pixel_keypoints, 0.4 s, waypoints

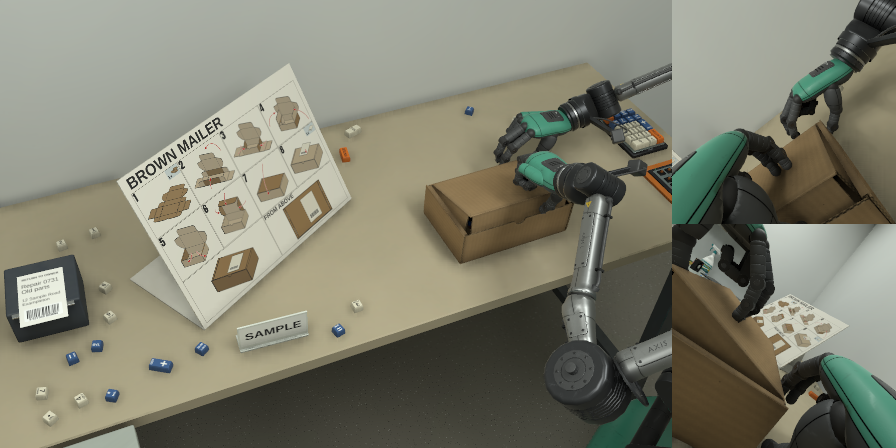R 358 -123 1600, -54 72 44, -77 -22 -60, 44, tips 15 17 124, 23 76 125, 7 77 125, -10 40 66, -21 39 60. L 369 -59 1462, -12 48 87, 38 83 -41, 55, tips 15 -12 125, 24 -81 126, 7 -82 125, -10 -42 61, -22 -40 55. Base. Camera 1089, 0 -71 -70

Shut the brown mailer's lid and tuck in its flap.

R713340500685415501663402499t500501500i500500500m500500500r500500500l501500500 L706378512707474492681428508t500508500i500491499m499491500r500500502l500500501 B500500500
